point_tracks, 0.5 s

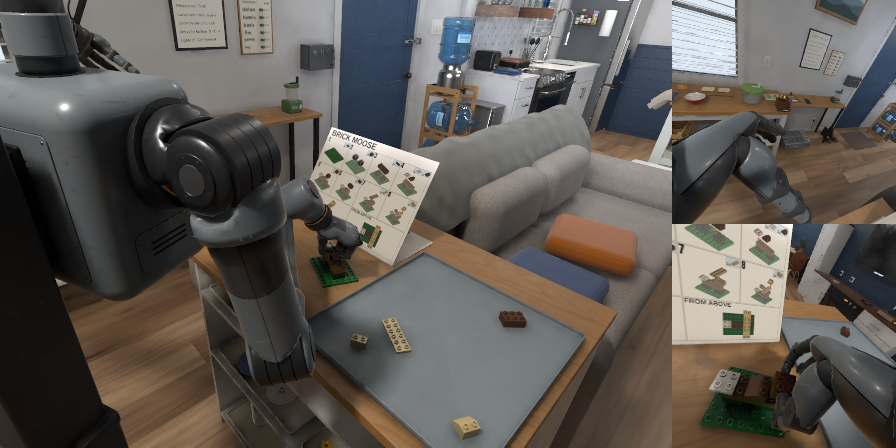R 7 73 987, -11 71 69, 99 4 11, 15, tips 16 25 108, 26 66 110, 6 45 64, -13 42 56. L -494 -363 930, 55 38 74, 66 34 -67, 96, tips 17 13 122, 29 -106 123, 6 -107 125, -18 -107 121. Base. Camera 617, 4 -87 -48
0: (343.5, 217.6, 0.904)
1: (330.7, 252.3, 0.985)
2: (344.5, 252.7, 0.989)
3: (0.016, 0.025, 0.108)
4: (0.026, 0.066, 0.110)
5: (0.006, 0.045, 0.064)
6: (-0.013, 0.042, 0.056)
10: (70.9, 30.6, 0.841)
11: (132.5, 70.4, 0.891)
12: (117.1, 66.4, 0.969)
13: (0.017, 0.013, 0.122)
14: (0.029, -0.106, 0.123)
15: (0.006, -0.107, 0.125)
16: (-0.018, -0.107, 0.121)
base: (0.000, 0.000, 0.000)

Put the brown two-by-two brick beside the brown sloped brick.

0: (342.6, 224.9, 0.915)
1: (333.0, 258.7, 0.997)
2: (340.9, 259.0, 0.999)
3: (0.020, 0.046, 0.098)
4: (0.024, 0.044, 0.096)
5: (0.006, 0.045, 0.065)
10: (71.0, 30.5, 0.840)
11: (132.6, 70.4, 0.891)
12: (117.2, 66.3, 0.968)
